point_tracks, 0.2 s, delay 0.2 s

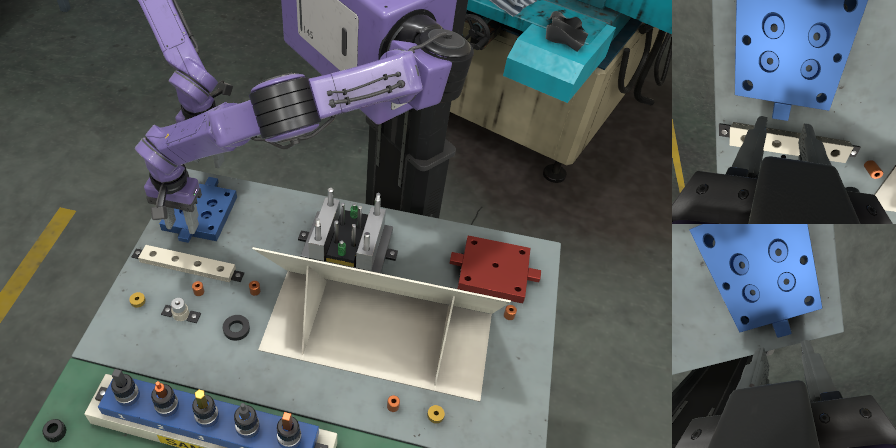R -280 -147 1514, 0 64 77, -94 -26 22, 40. L -318 -2 1421, 0 64 77, 97 19 -17, 40. Base. Camera 1975, 0 -64 -77
0: (199.3, 114.8, 1.422)
1: (220.0, 159.7, 1.507)
2: (195.4, 153.1, 1.521)
10: (169.8, 182.1, 1.328)
11: (194.4, 224.7, 1.416)
12: (167.4, 219.2, 1.426)
base: (0.000, 0.000, 0.000)

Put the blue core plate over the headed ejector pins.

0: (200.7, 128.3, 1.440)
1: (221.7, 170.8, 1.528)
2: (196.1, 166.3, 1.537)
10: (170.3, 185.8, 1.335)
11: (194.5, 227.9, 1.423)
12: (167.4, 222.6, 1.432)
